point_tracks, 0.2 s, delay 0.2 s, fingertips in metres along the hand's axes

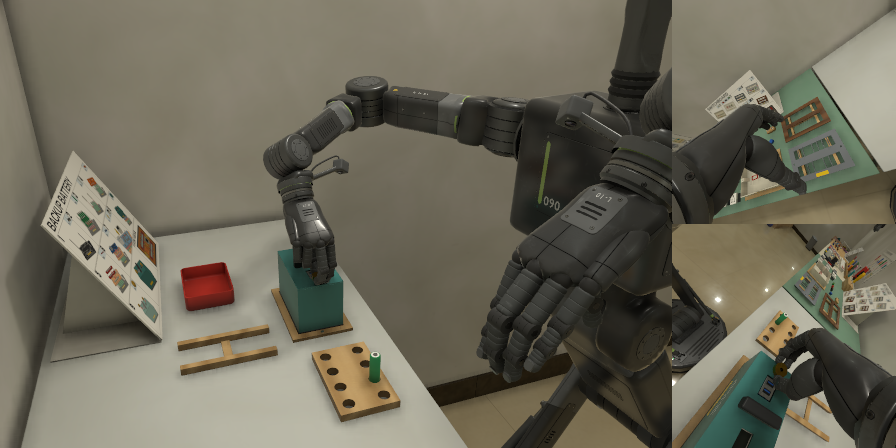R -33 90 1003, -1 91 42, 42 39 -82, 17, tips 15 31 124, 24 63 125, 6 63 125, -10 43 56, -22 42 51. L 184 96 477, 1 91 42, 91 -18 38, 96, tips 15 12 123, 21 -106 124, 4 -106 125, -13 -107 122, -28 -104 102. Base. Camera 627, 0 -91 -42
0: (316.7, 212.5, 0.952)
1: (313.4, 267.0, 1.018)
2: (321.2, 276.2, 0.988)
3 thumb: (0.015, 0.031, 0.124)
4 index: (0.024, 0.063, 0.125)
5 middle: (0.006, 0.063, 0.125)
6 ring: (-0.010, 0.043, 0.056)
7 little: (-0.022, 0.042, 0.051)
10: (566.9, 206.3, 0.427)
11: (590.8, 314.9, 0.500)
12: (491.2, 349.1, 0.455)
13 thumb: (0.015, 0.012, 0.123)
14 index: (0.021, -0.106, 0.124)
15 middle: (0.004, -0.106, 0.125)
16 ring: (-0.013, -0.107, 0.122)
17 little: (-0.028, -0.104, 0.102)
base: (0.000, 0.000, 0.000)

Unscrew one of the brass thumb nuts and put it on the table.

0: (316.3, 212.5, 0.952)
1: (311.9, 270.4, 1.006)
2: (322.8, 272.5, 0.999)
3 thumb: (0.015, 0.044, 0.120)
4 index: (0.023, 0.056, 0.123)
5 middle: (0.006, 0.054, 0.122)
7 little: (-0.021, 0.041, 0.051)
10: (567.2, 205.6, 0.427)
11: (591.0, 314.4, 0.499)
12: (491.3, 348.5, 0.455)
